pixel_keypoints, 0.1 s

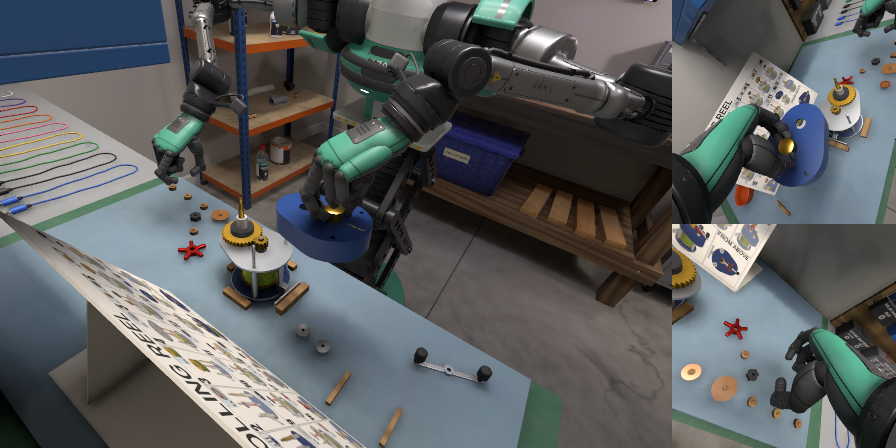R -328 -94 737, -13 79 60, -56 44 -70, 18, tips 17 24 106, 17 70 108, 7 43 74, -10 41 66, -21 39 59. L 0 -21 469, -14 79 60, 95 -6 31, 20, tips 16 -30 124, 24 -64 125, 6 -65 124, -10 -43 56, -22 -42 51. Base. Camera 525, 12 -79 -60

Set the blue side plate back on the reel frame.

R340355500357429503340440497t500500500m500500499r500500500l500500499 L513349500507474495490475504t500481494i498510497m500509497r500500500l501500500 B500500500
